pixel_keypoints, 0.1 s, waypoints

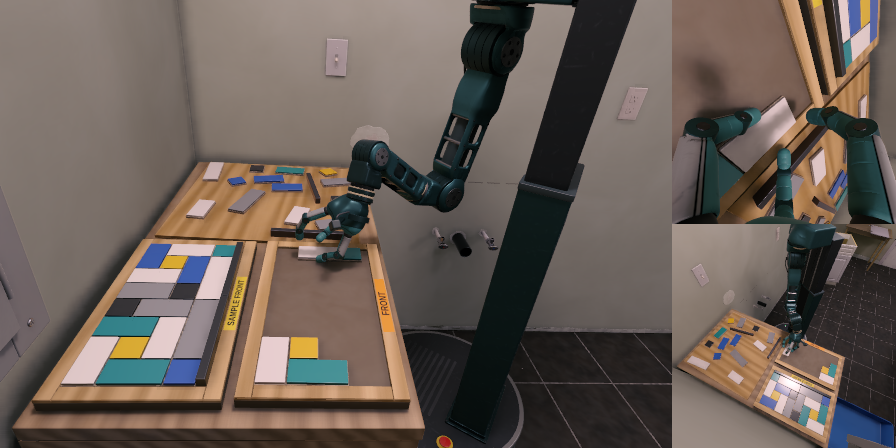R -50 45 961, -66 58 47, -40 -80 44, 62, tips 0 -39 152, 33 19 152, -34 20 153. Base. Camera 565, 6 -87 -49

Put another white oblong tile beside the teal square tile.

R513471488485542485471496490t500500501i500501500m499500500 B500500500
